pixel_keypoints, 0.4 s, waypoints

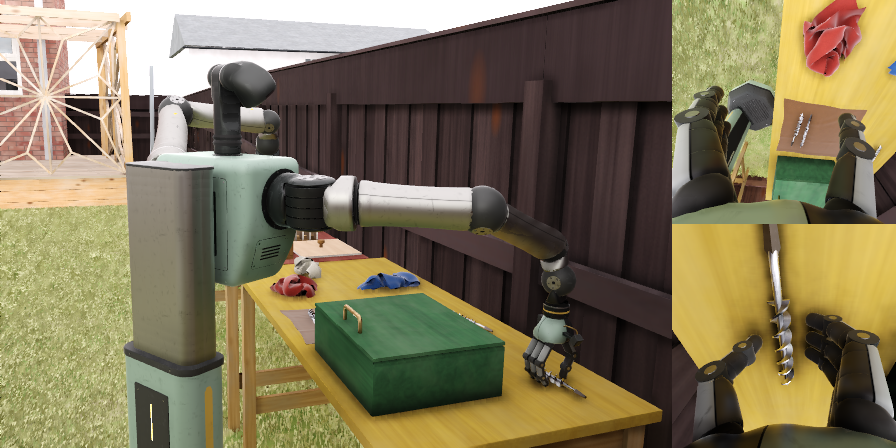R 516 359 1508, -1 98 18, -95 5 -32, 50, tips 0 -35 145, 23 33 147, 0 33 147, -23 33 147. L -222 -28 2048, -2 99 17, 92 -5 38, 126, tips 0 76 145, 23 -74 147, 0 -74 147, -23 -74 147. Base. Camera 634, 1 -98 -18

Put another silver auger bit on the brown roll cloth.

R716650499723719499702724501t500505500i500495500m500495500r500495500 L431431500452484500409487500 B500500500
